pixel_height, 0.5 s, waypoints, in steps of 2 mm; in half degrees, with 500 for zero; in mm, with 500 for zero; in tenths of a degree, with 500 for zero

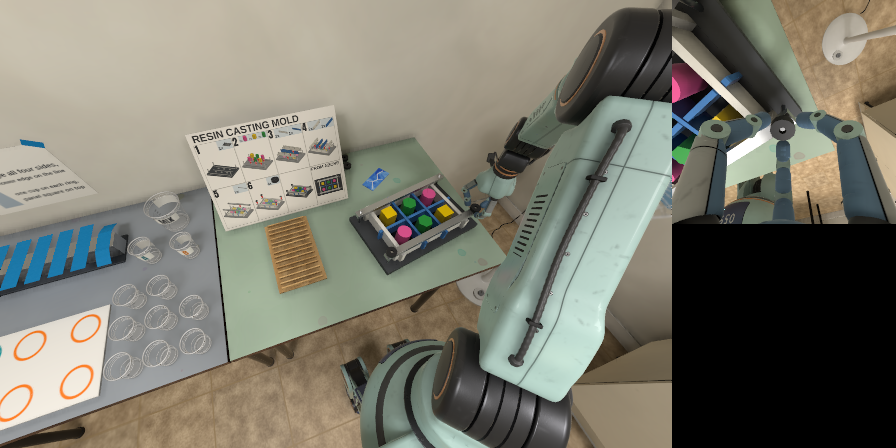R 425 627 469, -1 100 0, 78 0 -62, 35, tips 0 -26 146, 21 12 146, -23 12 146. Base. Camera 1515, 0 84 54, 100 0 0

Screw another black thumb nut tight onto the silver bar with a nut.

R476206444501371501503t500499501i501501501m499502501 B500500500
